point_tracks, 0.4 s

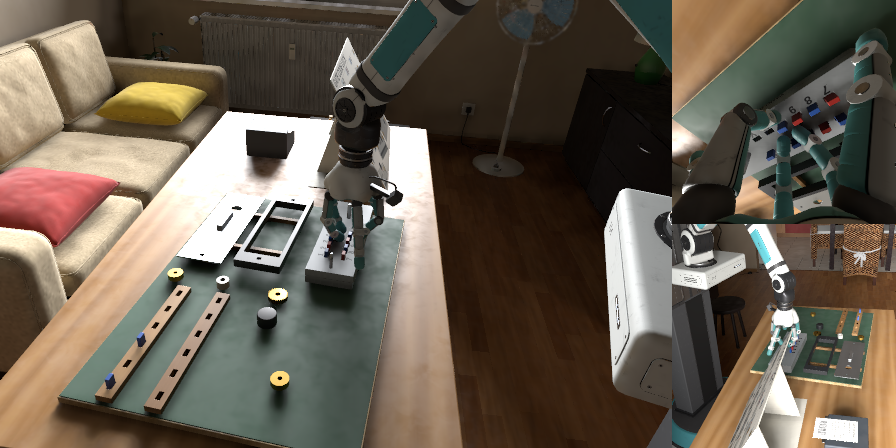R 26 16 988, -5 85 53, -98 -14 13, 22, tips 0 -19 146, 105 -34 136, 11 15 146, -12 15 145, -108 -35 133. Base. Camera 591, 5 -85 -53
0: (352.9, 175.1, 0.925)
1: (359.5, 233.2, 0.985)
2: (337.7, 230.1, 0.991)
3: (0.000, -0.019, 0.146)
4: (0.105, -0.034, 0.136)
5: (0.011, 0.015, 0.146)
6: (-0.012, 0.015, 0.145)
7: (-0.108, -0.035, 0.133)
base: (0.000, 0.000, 0.000)

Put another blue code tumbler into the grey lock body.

0: (352.4, 167.1, 0.915)
1: (360.5, 226.4, 0.975)
2: (335.8, 223.0, 0.981)
3: (0.000, -0.020, 0.146)
4: (0.112, -0.037, 0.129)
5: (0.012, 0.017, 0.146)
6: (-0.014, 0.019, 0.147)
7: (-0.113, -0.037, 0.129)
